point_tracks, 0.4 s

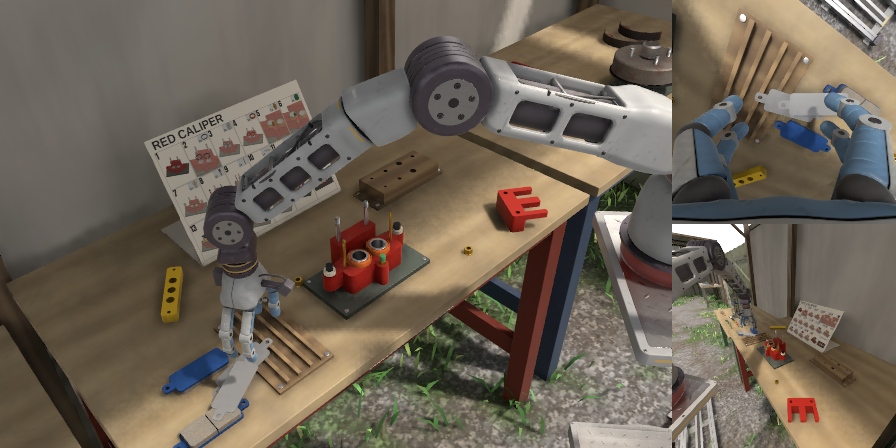R -146 189 1127, 7 79 61, -30 60 -75, 91, tips 18 -54 147, 18 53 147, -18 53 147, -18 -54 147. Base. Camera 1752, -5 -79 -61
0: (242.6, 279.3, 1.054)
1: (265.1, 307.3, 1.168)
2: (240.6, 352.4, 1.085)
3: (0.018, -0.054, 0.147)
4: (0.018, 0.053, 0.147)
5: (-0.018, 0.053, 0.147)
6: (-0.018, -0.054, 0.147)
base: (0.000, 0.000, 0.000)

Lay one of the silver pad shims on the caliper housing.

0: (220.3, 319.8, 1.039)
1: (247.1, 342.4, 1.156)
2: (217.0, 395.1, 1.066)
3: (0.018, -0.059, 0.147)
4: (0.018, 0.059, 0.147)
5: (-0.018, 0.059, 0.147)
6: (-0.018, -0.059, 0.147)
